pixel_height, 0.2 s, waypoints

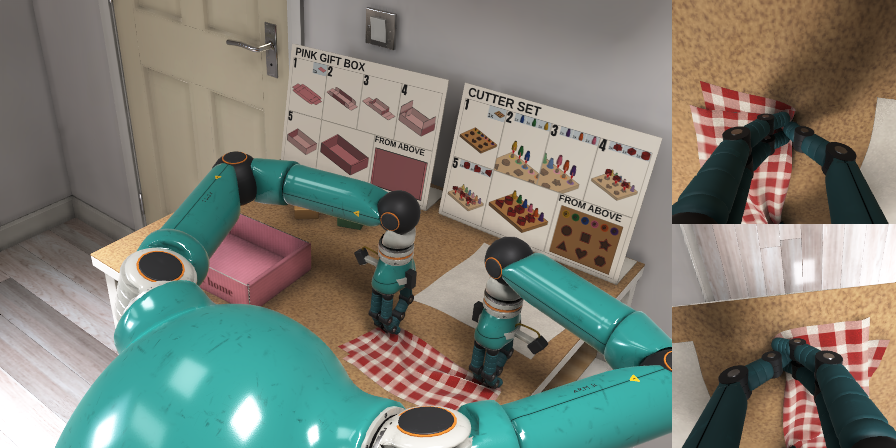R 257 877 930, -1 100 0, -68 -1 -73, 0, tips 0 2 142, 12 -5 143, -12 -3 145. L 102 875 1067, -1 100 0, 68 1 73, 0, tips 0 8 146, 12 -2 147, -12 0 146. Base. Camera 897, 0 53 85, 100 0 0

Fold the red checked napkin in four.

R490377021t500498498i500506500m500503498 L391322023t500491493i500503495m500501496 B500500500
